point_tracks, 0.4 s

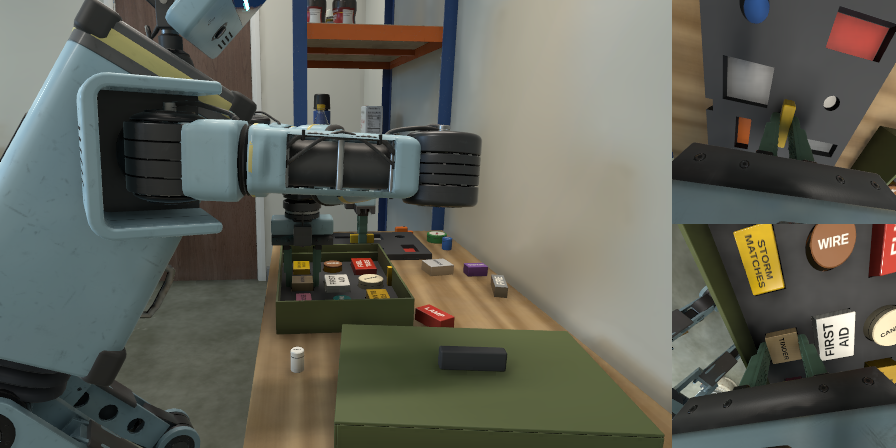R -63 104 889, -1 97 23, 100 -1 9, 39. L 66 35 1200, -1 97 24, 9 24 -97, 14. Base. Camera 341, 1 -97 -23
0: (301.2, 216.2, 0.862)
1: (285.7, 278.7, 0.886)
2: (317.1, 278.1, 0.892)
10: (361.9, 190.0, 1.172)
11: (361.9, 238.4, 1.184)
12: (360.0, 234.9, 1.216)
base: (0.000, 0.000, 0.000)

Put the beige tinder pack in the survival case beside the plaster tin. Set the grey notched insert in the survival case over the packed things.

0: (301.2, 216.4, 0.861)
1: (284.6, 278.9, 0.886)
2: (318.1, 278.2, 0.892)
10: (361.9, 189.9, 1.172)
11: (361.5, 237.6, 1.190)
12: (360.3, 235.4, 1.210)
